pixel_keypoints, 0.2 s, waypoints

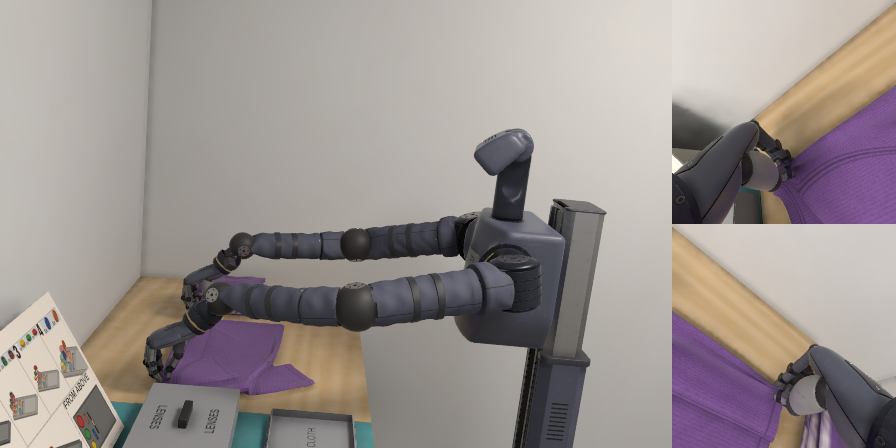R -385 234 2086, -16 97 21, -99 -15 -4, 0, tips 15 38 125, 21 53 126, 3 51 126, -12 47 122, -28 49 109. L -378 325 1669, -17 96 21, 99 16 5, 0, tips 15 -37 125, 22 -52 126, 5 -52 126, -13 -47 122, -28 -49 109. Base. Camera 1536, 9 -97 -21

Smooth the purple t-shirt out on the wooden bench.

R362566500360629500353628500t504535483i498478490m501490495r500500500l501501500 L330646500327724500321722500t504464482i497521490m500511494r500501500l500500500 B500500500
